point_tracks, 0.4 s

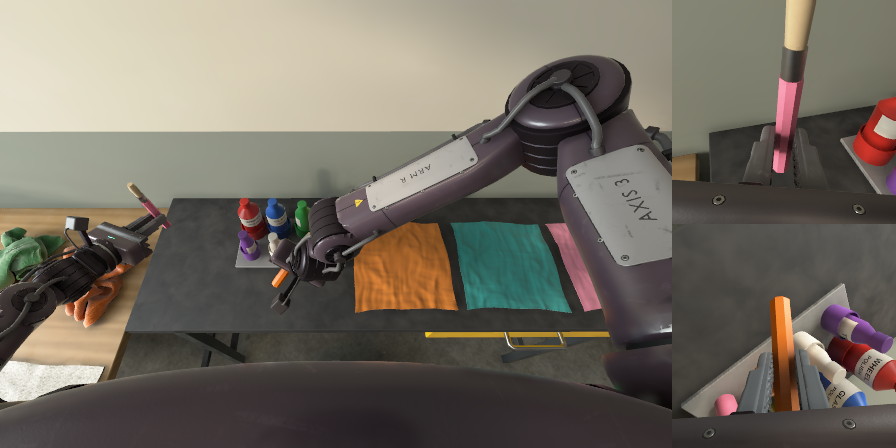R -104 95 660, -37 19 91, -82 -52 -23, 18. L -420 -13 687, 32 -56 76, 94 29 -18, 15. Base. Head 0 57. Camera 1568, 0 -54 -84
0: (303.2, 261.8, 0.551)
1: (296.1, 269.4, 0.665)
2: (281.3, 261.1, 0.656)
10: (108.4, 249.6, 0.596)
11: (161.3, 219.5, 0.684)
12: (149.0, 215.3, 0.691)
base: (0.000, 0.000, 0.000)
head: (0.000, 1.002)

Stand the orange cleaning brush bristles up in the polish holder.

0: (305.5, 261.6, 0.546)
1: (298.4, 261.2, 0.663)
2: (284.3, 257.7, 0.652)
10: (108.4, 249.7, 0.596)
11: (160.3, 219.2, 0.685)
12: (150.0, 215.6, 0.690)
head: (0.001, 1.001)
